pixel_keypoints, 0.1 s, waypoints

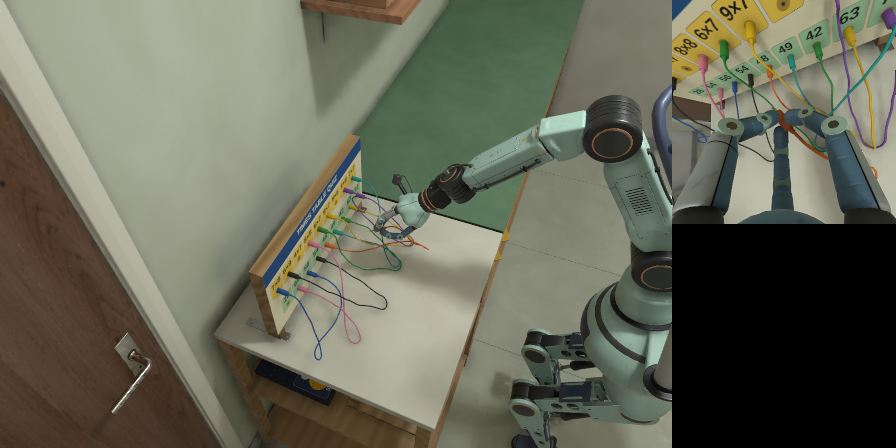R 125 10 1385, -67 42 61, 73 19 66, 9, tips 0 -15 147, 13 2 144, -10 2 143. Base. Camera 1198, -6 -68 -73

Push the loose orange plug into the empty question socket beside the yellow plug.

R569468494533485506539489500t500500500i485497492m513498494 B500500500
